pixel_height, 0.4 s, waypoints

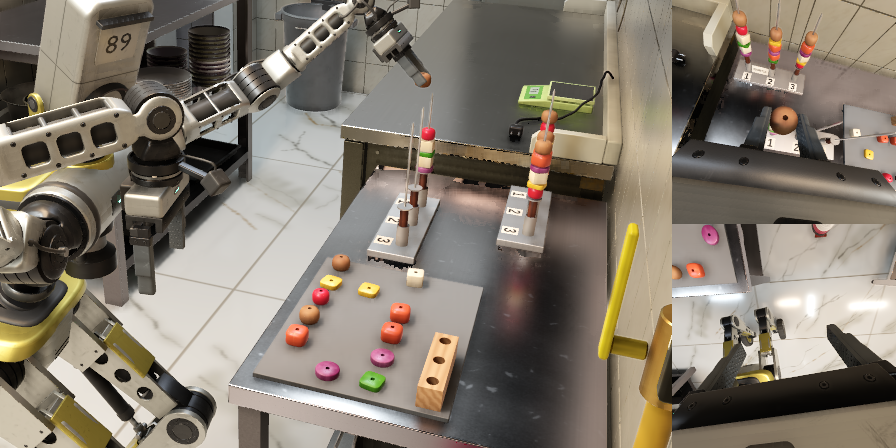R -204 536 902, 0 100 0, -14 0 -99, 110. L 209 495 1653, 68 71 -21, -30 0 -96, 35. Base. Camera 812, 2 46 89, 100 -5 0

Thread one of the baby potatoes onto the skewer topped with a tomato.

R162261276 L432082308501499500492 B500500500
